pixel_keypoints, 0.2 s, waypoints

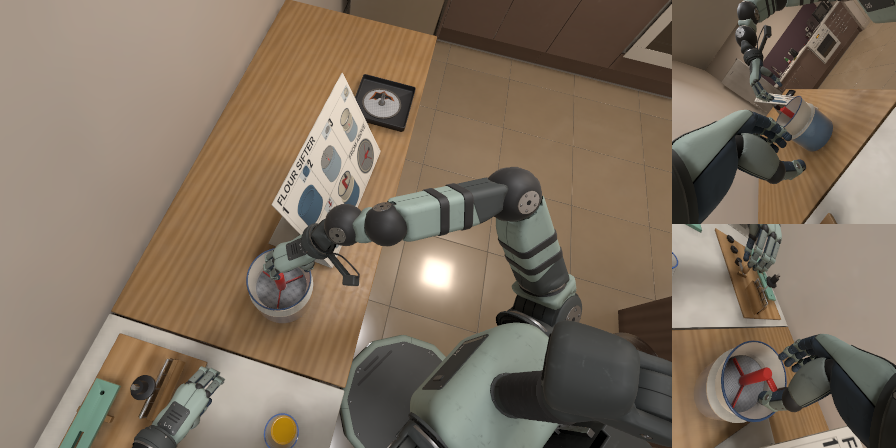R -91 98 748, -8 39 92, -97 16 -16, 49, tips 12 8 104, 18 70 105, 3 70 105, -11 71 103. L -230 312 676, 12 10 99, -45 89 -4, 30, tips 13 -18 104, 17 -61 105, 4 -60 105, -10 -61 102. Base. Camera 957, 5 -42 -91

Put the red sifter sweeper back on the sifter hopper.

R482547492498570494462580493t500500500i500500500m500500500r500500500 L342788500370768499384727500t500500500i500500500m500499499r500500500 B500500500
